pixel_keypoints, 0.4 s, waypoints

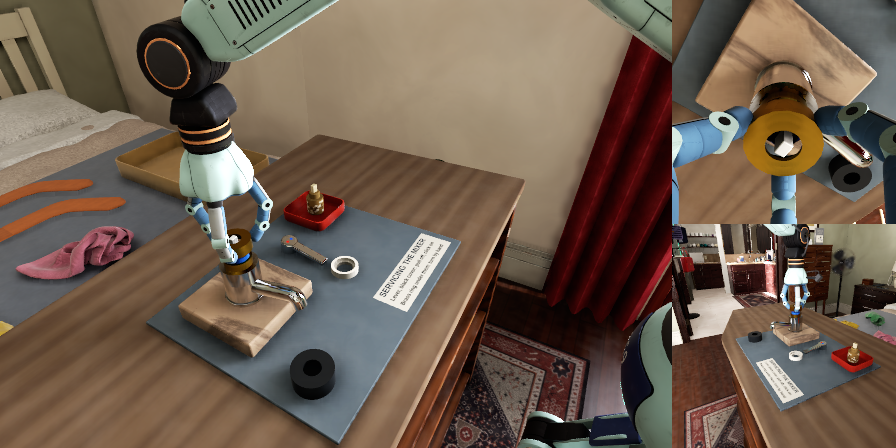R -146 24 574, 5 81 58, 90 22 -38, 44, tips 0 -31 146, 27 15 146, -25 14 146. Base. Camera 487, -4 -81 -58

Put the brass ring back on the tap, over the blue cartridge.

R382431520387532513414545523t500521491i472484486m526484486 B500500500
